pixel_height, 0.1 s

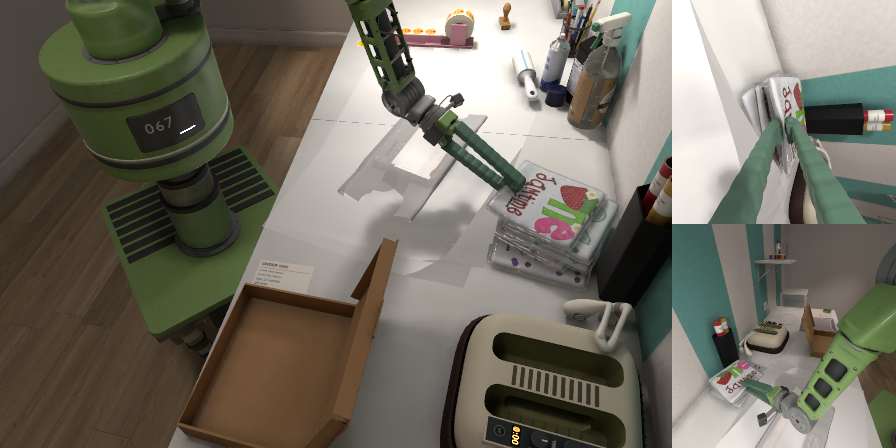R 320 809 799, 71 40 -58, 31 -91 -26, 3. Camera 886, -7 75 66, 100 9 0

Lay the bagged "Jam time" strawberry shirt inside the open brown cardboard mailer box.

R511184077500500500499
